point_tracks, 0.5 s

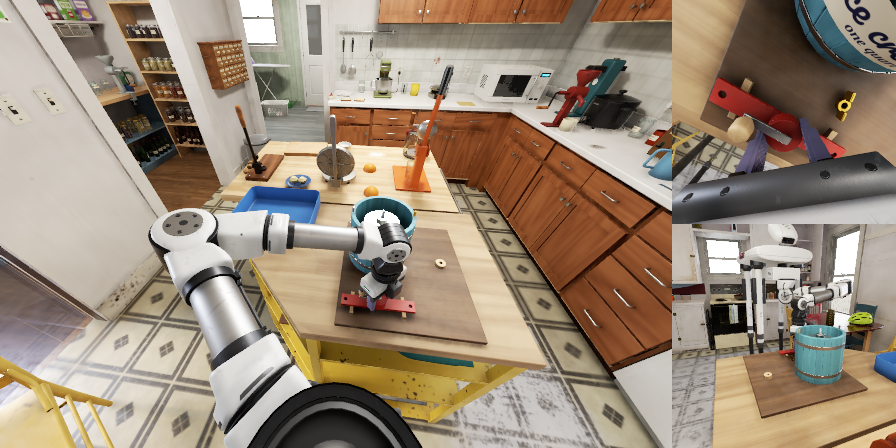R 114 205 605, 0 75 66, 79 -41 45, 43. Base. Camera 598, 0 -75 -66
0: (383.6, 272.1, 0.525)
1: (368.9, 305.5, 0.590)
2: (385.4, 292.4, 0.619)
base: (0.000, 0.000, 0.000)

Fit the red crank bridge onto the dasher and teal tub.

0: (386.9, 256.0, 0.492)
1: (372.3, 292.2, 0.560)
2: (386.9, 281.1, 0.584)
